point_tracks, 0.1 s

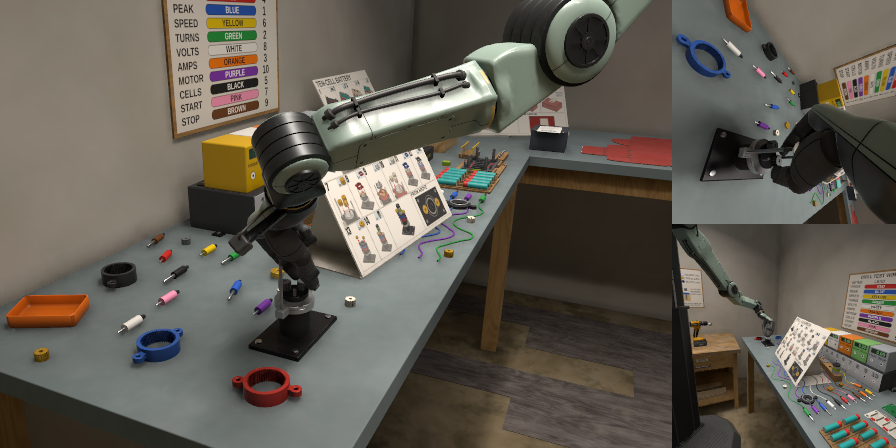R -49 73 835, 37 74 56, -58 -28 76, 10, tips 20 36 148, 21 77 150, 8 52 87, -13 48 79. Base. Camera 443, 1 -94 -34
0: (264.3, 210.6, 0.768)
1: (306.6, 277.2, 0.824)
2: (295.4, 270.1, 0.846)
3: (0.020, 0.036, 0.148)
4: (0.021, 0.077, 0.150)
5: (0.008, 0.052, 0.087)
6: (-0.013, 0.048, 0.079)
base: (0.000, 0.000, 0.000)

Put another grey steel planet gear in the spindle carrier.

0: (264.8, 206.0, 0.766)
1: (307.0, 273.1, 0.822)
2: (296.0, 266.3, 0.844)
4: (0.021, 0.076, 0.150)
5: (0.008, 0.053, 0.089)
6: (-0.013, 0.049, 0.082)
